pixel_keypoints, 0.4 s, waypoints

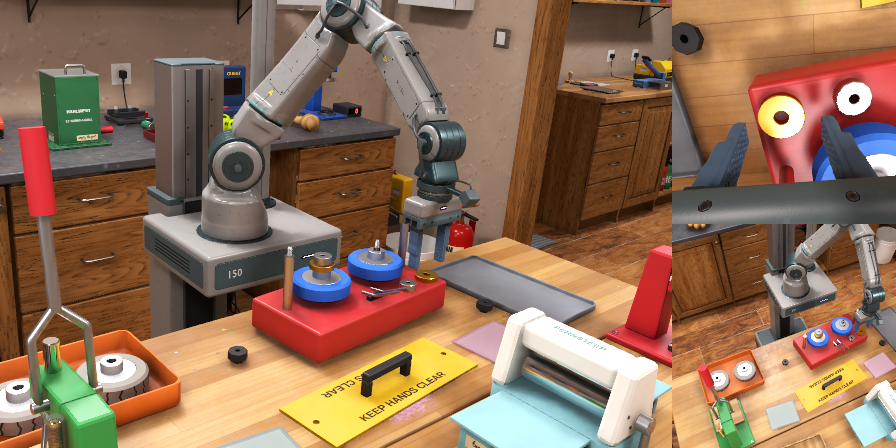R 171 64 1344, -7 94 33, -76 16 -63, 60. Base. Camera 599, 7 -94 -33

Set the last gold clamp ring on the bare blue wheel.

R596483508602566507574579508 B500500500
